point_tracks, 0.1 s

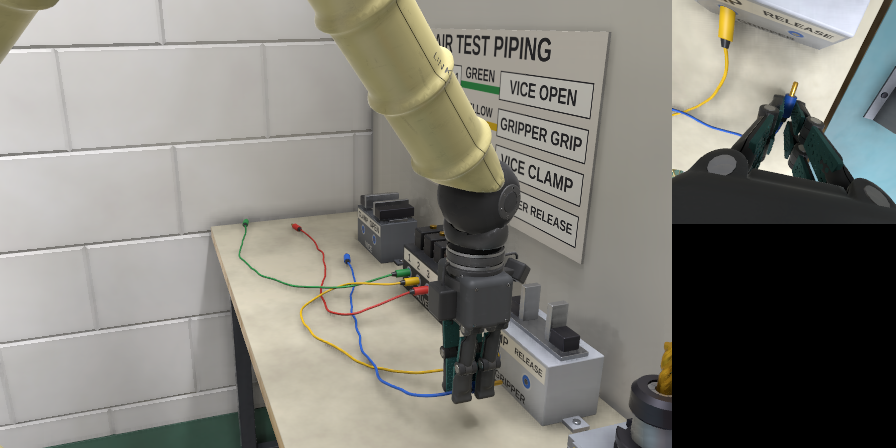R 158 187 732, 2 95 31, 28 29 -91, 12. Base. Camera 479, -1 -95 -32
0: (472.3, 287.6, 0.695)
1: (461.1, 372.7, 0.747)
2: (474.0, 386.9, 0.717)
base: (0.000, 0.000, 0.000)

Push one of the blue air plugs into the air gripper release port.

0: (479.8, 290.1, 0.708)
1: (470.6, 376.0, 0.755)
2: (478.7, 384.8, 0.737)
